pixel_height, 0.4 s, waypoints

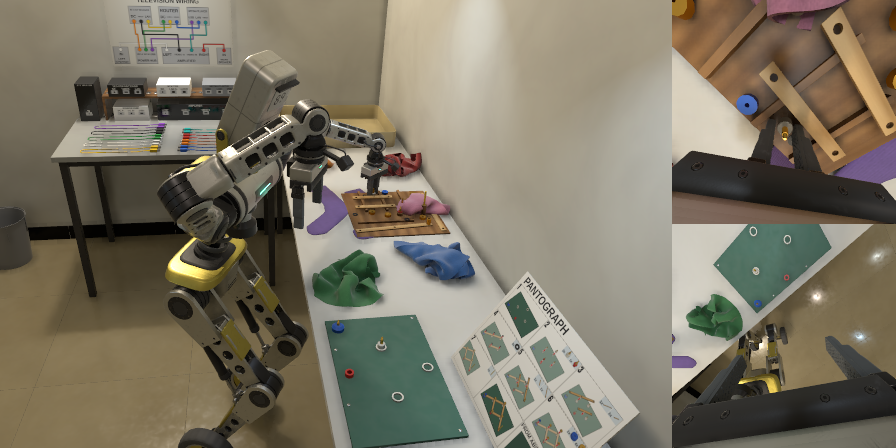R -33 576 1034, 0 100 0, -29 0 -96, 110. L 190 974 1912, 0 100 0, -68 0 -73, 24. Base. Camera 999, 2 51 86, 100 -5 0

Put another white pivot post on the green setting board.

R307209423 L372191025499500500476 B500500500
